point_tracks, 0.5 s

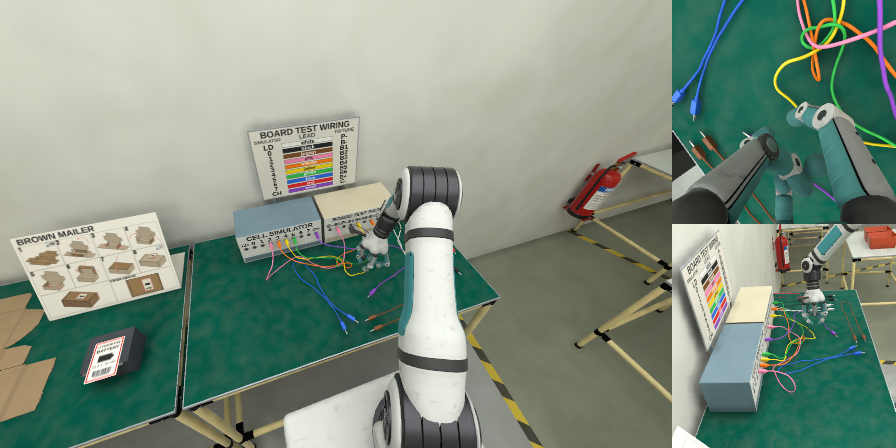R 107 153 1014, -33 79 52, 89 7 46, 39, tips 0 28 100, 17 -5 147, 16 22 109, -16 22 108, -18 -6 147. Base. Camera 1732, 0 -73 -68
0: (376.0, 239.2, 0.952)
1: (356.5, 263.1, 1.001)
2: (369.6, 263.1, 1.028)
3: (0.000, 0.028, 0.100)
4: (0.017, -0.005, 0.147)
5: (0.016, 0.022, 0.109)
6: (-0.016, 0.022, 0.108)
7: (-0.018, -0.006, 0.147)
base: (0.000, 0.000, 0.000)

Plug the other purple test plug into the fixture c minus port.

0: (392.3, 249.0, 0.949)
1: (375.3, 278.4, 0.964)
2: (382.7, 274.8, 1.011)
3: (0.000, 0.029, 0.100)
4: (0.017, -0.005, 0.146)
7: (-0.017, -0.006, 0.146)
